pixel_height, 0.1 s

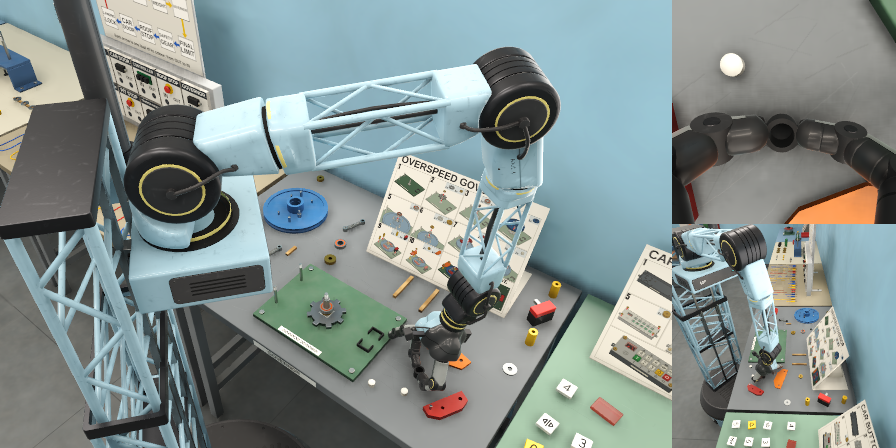R 191 1139 781, -33 94 -7, -21 0 98, 18, tips 0 -23 157, 30 109 169, 0 18 160, -30 121 160. Base. Camera 1151, 0 66 75, 100 0 0

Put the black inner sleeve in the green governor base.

R416372012498500500485t500506498i500492505m500489495r500493506 B500500500
